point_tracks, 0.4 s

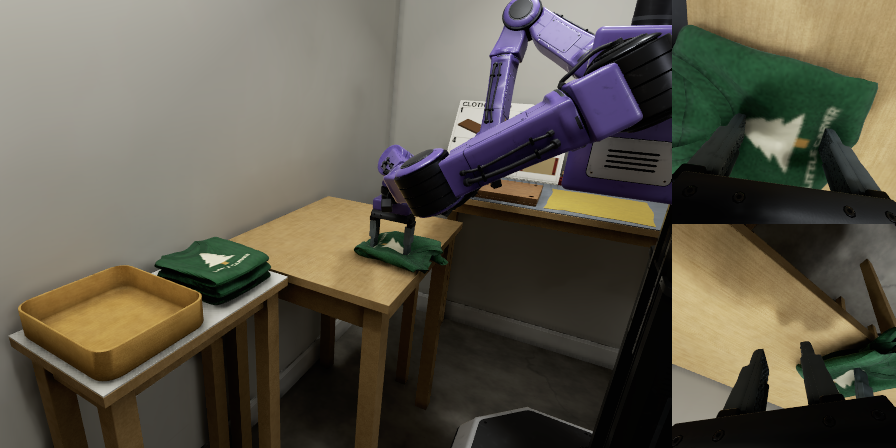R 294 -47 1147, -52 76 40, 25 58 -78, 36. L 139 54 1056, -4 94 34, -86 -20 46, 80. Base. Camera 1149, 4 -94 -34
0: (468.7, 171.0, 1.099)
1: (436.4, 200.5, 1.168)
2: (445.4, 211.6, 1.125)
10: (393.3, 199.1, 1.015)
11: (371.7, 239.8, 1.079)
12: (407.8, 248.6, 1.033)
base: (0.000, 0.000, 0.000)

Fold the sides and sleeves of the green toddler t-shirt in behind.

0: (482.7, 184.3, 1.083)
1: (445.5, 209.7, 1.153)
2: (450.4, 219.6, 1.104)
10: (393.4, 199.8, 1.016)
11: (371.6, 240.4, 1.080)
12: (407.8, 249.3, 1.034)
